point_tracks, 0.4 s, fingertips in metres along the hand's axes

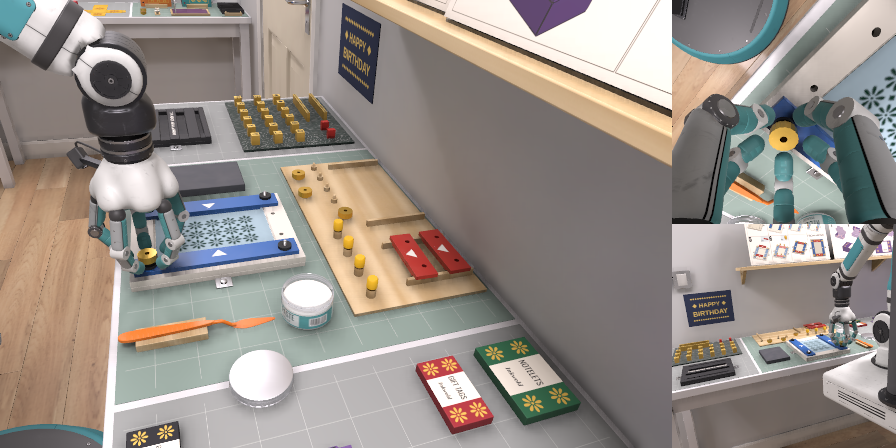R -262 39 679, -6 83 55, 99 -3 15, 37, tips 0 -26 146, 25 -8 147, 15 21 146, -16 21 146, -25 -8 147. Base. Camera 462, 6 -84 -55
0: (131.5, 174.2, 0.613)
1: (124.7, 251.9, 0.675)
2: (167.5, 250.2, 0.683)
3 thumb: (0.000, -0.026, 0.146)
4 index: (0.025, -0.008, 0.147)
5 middle: (0.015, 0.021, 0.146)
6 ring: (-0.016, 0.021, 0.146)
7 little: (-0.025, -0.008, 0.147)
base: (0.000, 0.000, 0.000)

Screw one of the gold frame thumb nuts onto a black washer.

0: (131.9, 174.8, 0.613)
1: (128.8, 261.7, 0.658)
2: (162.7, 242.1, 0.699)
4 index: (0.025, -0.007, 0.146)
7 little: (-0.025, -0.009, 0.146)
